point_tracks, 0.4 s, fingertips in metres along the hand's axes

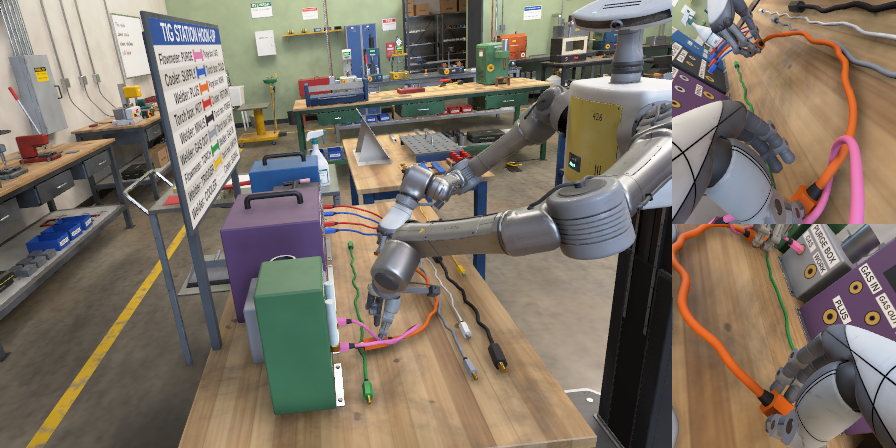R 163 91 1391, -6 87 49, -67 33 -67, 20, tips 16 32 133, 26 68 135, 7 69 135, -11 47 60. L 105 235 1076, -12 93 36, -2 36 -93, 39, tips 14 -23 134, 26 -79 136, 7 -78 135, -11 -44 72. Base. Camera 650, -9 -93 -36
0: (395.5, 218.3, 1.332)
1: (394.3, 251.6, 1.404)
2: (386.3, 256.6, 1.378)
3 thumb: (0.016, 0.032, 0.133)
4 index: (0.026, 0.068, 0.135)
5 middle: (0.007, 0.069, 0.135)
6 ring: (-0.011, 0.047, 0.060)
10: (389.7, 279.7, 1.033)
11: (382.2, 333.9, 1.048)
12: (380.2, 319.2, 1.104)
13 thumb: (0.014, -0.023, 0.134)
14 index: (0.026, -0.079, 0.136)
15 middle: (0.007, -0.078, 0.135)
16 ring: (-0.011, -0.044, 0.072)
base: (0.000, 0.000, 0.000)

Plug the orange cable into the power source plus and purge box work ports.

0: (395.2, 217.8, 1.335)
1: (392.6, 252.0, 1.402)
2: (387.6, 255.1, 1.386)
3 thumb: (0.014, 0.059, 0.123)
4 index: (0.024, 0.055, 0.131)
5 middle: (0.006, 0.058, 0.131)
10: (389.4, 279.6, 1.038)
11: (382.3, 334.6, 1.049)
12: (380.0, 318.1, 1.112)
13 thumb: (0.013, -0.015, 0.135)
16 ring: (-0.011, -0.043, 0.071)
